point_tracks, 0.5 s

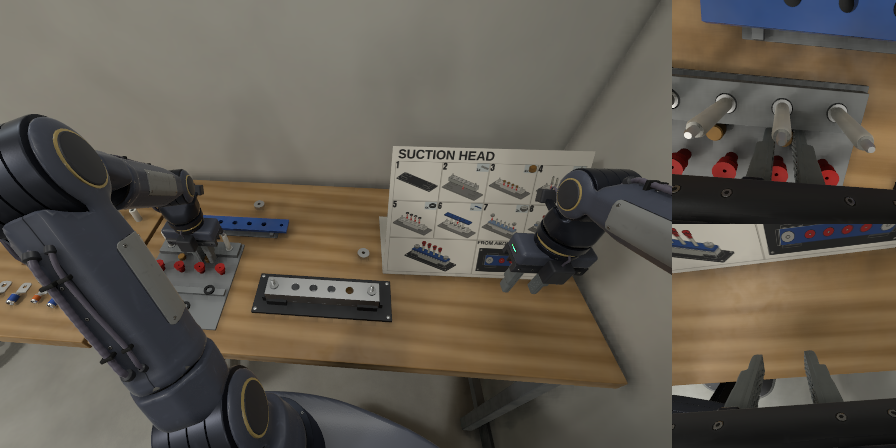R 337 112 559, 0 67 75, 100 5 -4, 40. L -319 81 755, 0 67 74, 100 5 -5, 17. Base. Camera 631, 0 -67 -74
0: (554.5, 243.8, 0.470)
1: (502.8, 283.4, 0.561)
2: (536.3, 285.2, 0.558)
10: (188.4, 223.2, 0.666)
11: (213.0, 256.3, 0.754)
12: (198.5, 255.5, 0.756)
base: (0.000, 0.000, 0.000)

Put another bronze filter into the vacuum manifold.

10: (186.9, 218.0, 0.652)
11: (208.8, 252.1, 0.740)
12: (200.8, 251.7, 0.741)
